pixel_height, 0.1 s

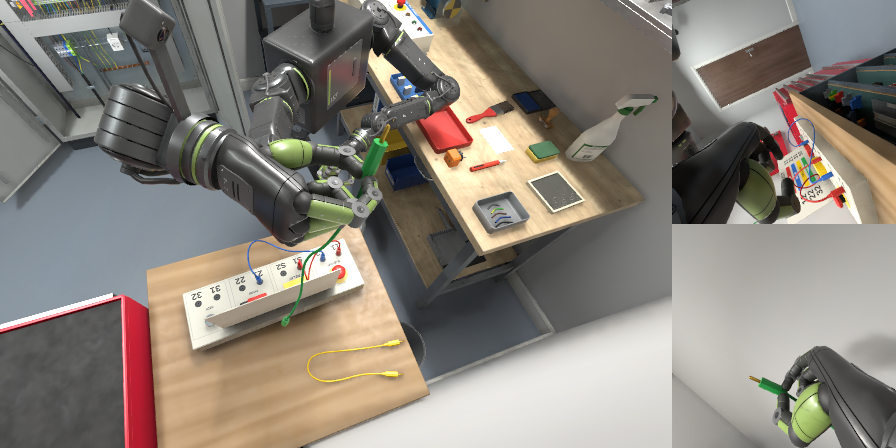R 46 239 184, 95 18 26, 28 -12 -95, 0, tips 18 37 106, 19 55 108, 7 45 63, -10 42 56, -22 42 51. L 30 767 562, -4 31 -95, 100 -2 -5, 15, tips 18 -25 106, 17 -68 108, 6 -43 74, -10 -40 66, -22 -40 59. Base. Camera 894, 3 87 50, 100 -4 0

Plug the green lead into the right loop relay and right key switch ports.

R383137682495497502500t500505498i501495498m500499500r500499501l500500500 L335186128t500500500i500500500m500500500r500500499l500500500 B500500500
